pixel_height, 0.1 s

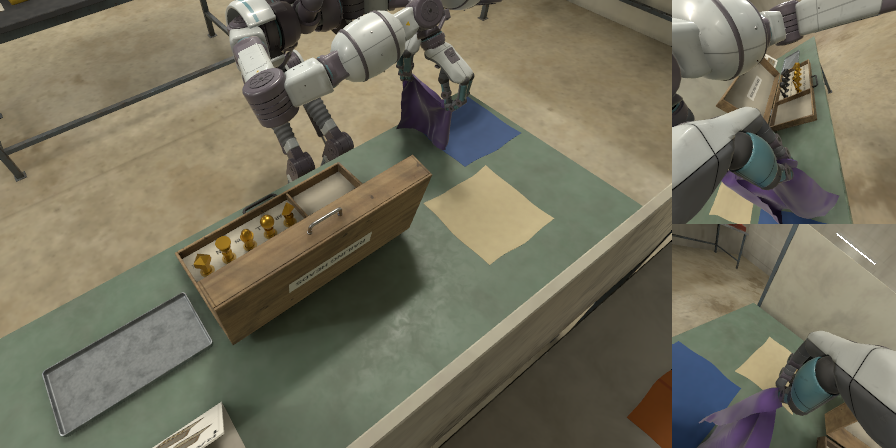R 295 806 1047, 0 100 -1, 67 -1 -74, 0, tips 20 54 150, 30 68 154, 6 64 152. L 186 810 1192, 5 100 -2, 47 -1 88, 0, tips 21 -47 154, 31 -64 155, 6 -59 154. Base. Camera 1056, -3 79 61, 100 4 0

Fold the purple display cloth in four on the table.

R441112222500500500500t504516493i499485494m499497498 L399084219500500500500t503471488i498521491m500506497 B500500500
